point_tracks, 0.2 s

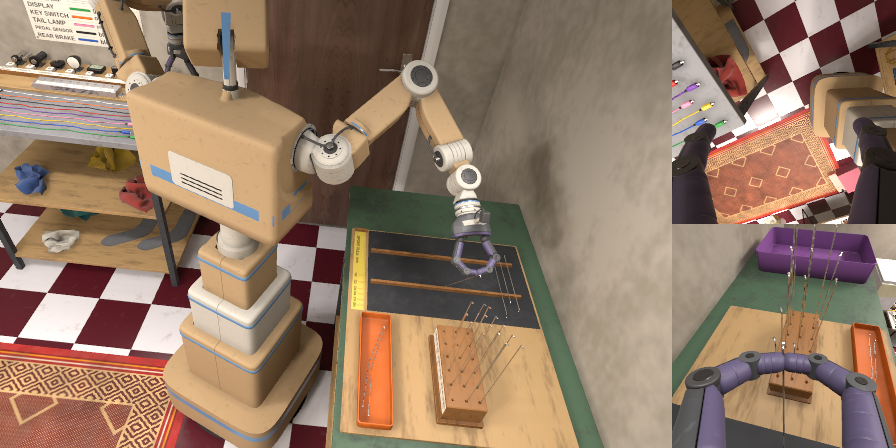R 327 123 1069, 7 97 -25, -99 4 -13, 0, tips 0 -6 129, 0 5 130. L -535 -495 1627, -9 73 68, 88 37 -29, 126, tips 0 75 146, 0 -74 147. Base. Camera 1030, 9 -73 -68
0: (469.4, 225.8, 1.099)
1: (480.9, 275.9, 1.070)
2: (472.7, 276.4, 1.068)
3: (0.000, -0.006, 0.129)
4: (0.000, 0.005, 0.130)
10: (177.8, 48.3, 1.546)
11: (199.2, 88.1, 1.606)
12: (166.4, 76.1, 1.648)
13: (0.000, 0.075, 0.146)
14: (0.000, -0.074, 0.147)
base: (0.000, 0.000, 0.000)

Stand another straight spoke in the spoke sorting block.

0: (458.6, 229.9, 1.085)
1: (477.3, 276.8, 1.029)
2: (468.8, 277.6, 1.026)
3: (0.000, -0.004, 0.128)
4: (0.000, 0.002, 0.128)
10: (177.8, 48.4, 1.547)
11: (199.2, 88.1, 1.607)
12: (166.4, 76.2, 1.649)
